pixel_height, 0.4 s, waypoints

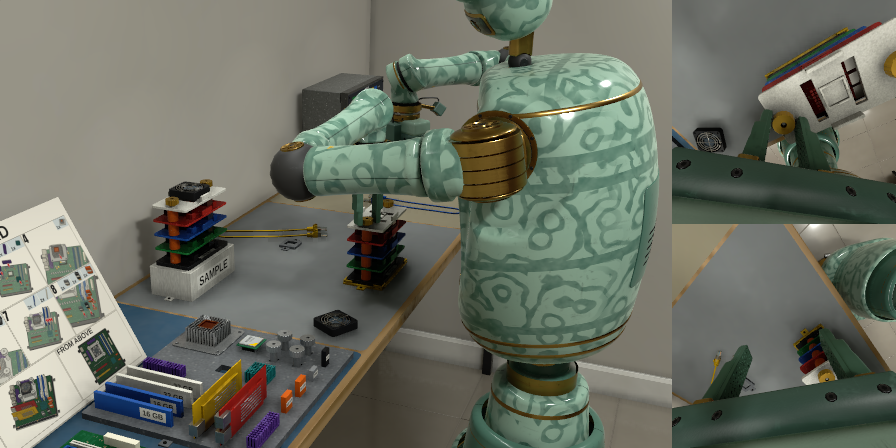R 150 524 1774, 0 100 -1, 63 -1 -77, 79. L 65 555 1567, 0 100 0, 91 0 42, 28. Base. Camera 698, 0 34 94, 100 -1 0

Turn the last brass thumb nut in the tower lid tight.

R402171174 L366217143500398500505 B500500500
